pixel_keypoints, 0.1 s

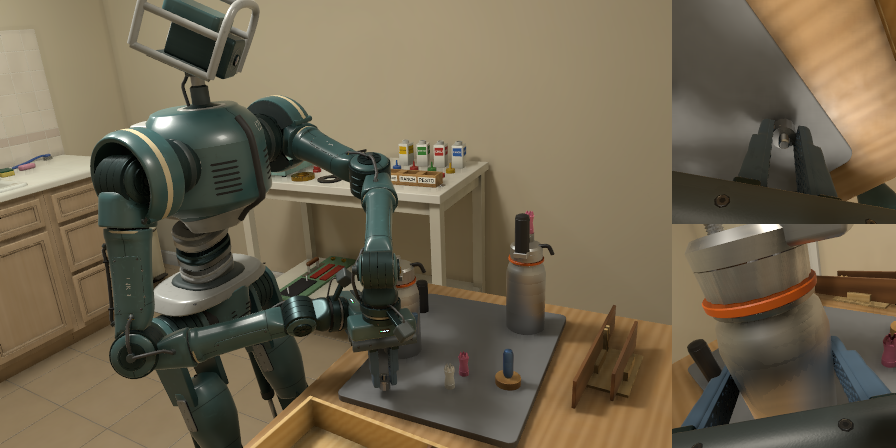R 131 168 1117, 96 -2 29, 29 28 -92, 74. L 86 273 1005, 7 95 31, -98 12 -13, 20. Base. Camera 631, -9 -94 -32

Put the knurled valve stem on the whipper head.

R507631501557613497573640504 L545614493541707494553705492 B500500500
